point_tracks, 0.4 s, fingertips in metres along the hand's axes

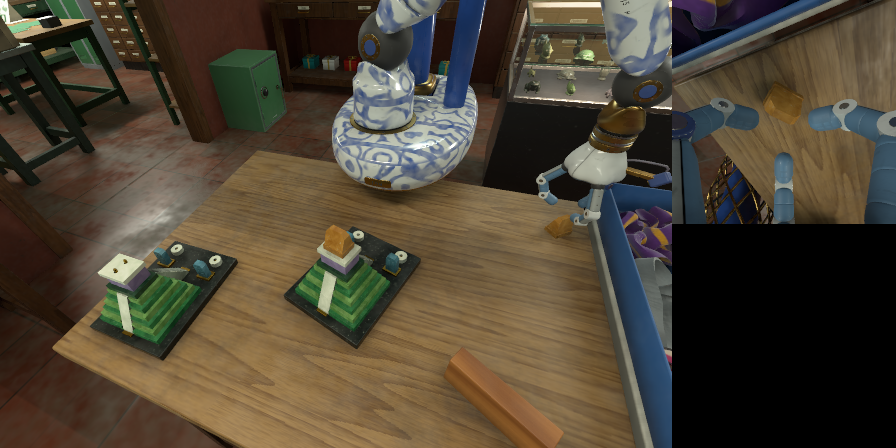R 471 -28 645, 6 72 69, -95 26 -19, 48, tips 0 -32 133, 28 15 132, -28 16 132. Base. Camera 1318, -7 -72 -69
0: (598.0, 158.1, 0.562)
1: (580.9, 204.9, 0.651)
2: (553.7, 213.1, 0.639)
3 thumb: (0.000, -0.032, 0.133)
4 index: (0.028, 0.015, 0.132)
5 middle: (-0.028, 0.016, 0.132)
base: (0.000, 0.000, 0.000)

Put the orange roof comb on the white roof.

0: (594.1, 166.4, 0.572)
1: (578.5, 211.0, 0.662)
2: (551.5, 219.6, 0.650)
3 thumb: (0.000, -0.032, 0.134)
5 middle: (-0.027, 0.016, 0.133)
